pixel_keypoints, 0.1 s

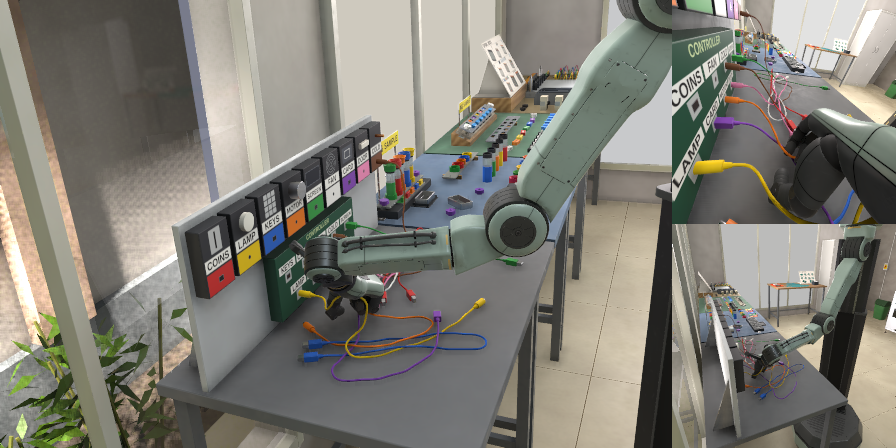R 27 191 1371, -17 75 64, 80 -28 53, 13, tips 23 34 128, 24 79 130, 8 52 90, -13 48 80. Base. Camera 1550, -8 -93 -36

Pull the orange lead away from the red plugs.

R521571500504633498518623501t500501500i500501500m500500500r500500500 B500500500
